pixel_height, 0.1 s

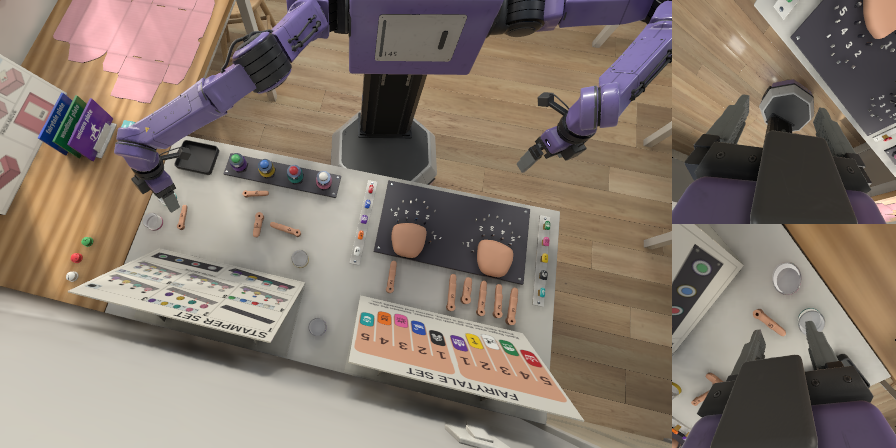R -479 907 347, -12 97 -23, -71 8 70, 60. L 480 819 410, 0 100 0, -93 0 -38, 94. Base. Camera 984, -2 96 29, 100 3 0

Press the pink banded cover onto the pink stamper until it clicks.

R145212069494476512500 L541157165500500500500 B500500500
